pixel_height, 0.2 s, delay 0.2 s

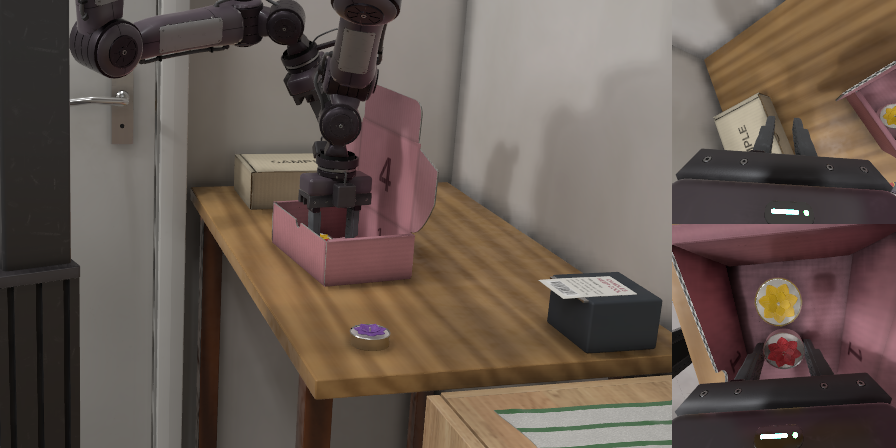R 25 555 1764, 0 100 -1, 91 1 41, 53. L 13 403 2025, 43 88 19, -20 30 -93, 24. Base. Camera 581, 2 28 96, 100 -6 0

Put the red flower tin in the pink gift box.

R331248019500500500512 L330123178 B500500500
